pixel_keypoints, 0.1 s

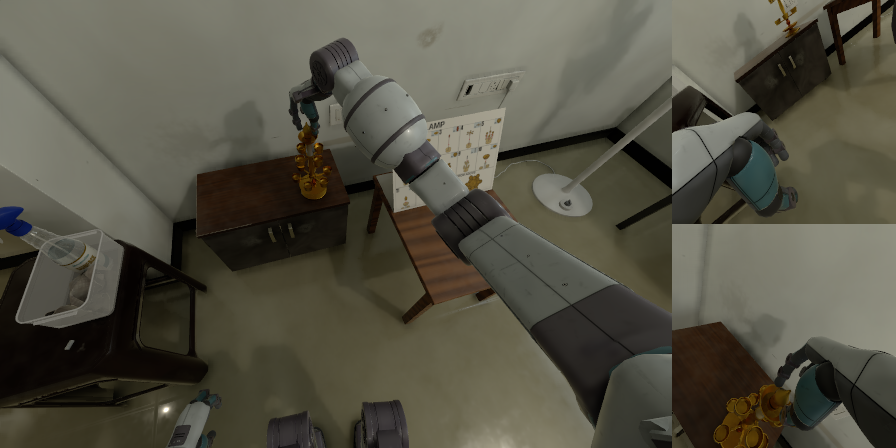R -88 -298 782, 0 52 85, -58 -70 42, 12, tips 9 36 153, 37 81 155, 9 56 87. L -339 538 699, 0 54 84, 12 84 -53, 45, tips 21 -25 153, 30 -91 154, 6 -91 154. Base. Head -7 58. Camera 1214, 0 -53 -85

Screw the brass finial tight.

R466298501472357504469352497t497511500i504490500m500500500 L356799500375816497378766503t500500500 B500500500 E501500
